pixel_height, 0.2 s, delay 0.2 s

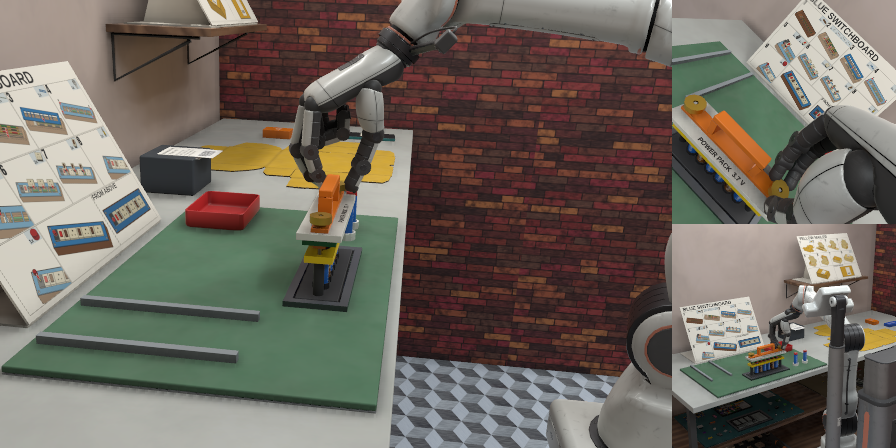R 13 238 963, 1 100 1, -99 1 -12, 17, tips 23 48 176, 33 86 177, 9 87 178, -14 57 83, -31 58 75. Base. Camera 368, 1 30 95, 100 -4 0

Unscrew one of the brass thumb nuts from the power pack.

R337177131499465500485t499519493i499492497m500488495r499503496l500501497
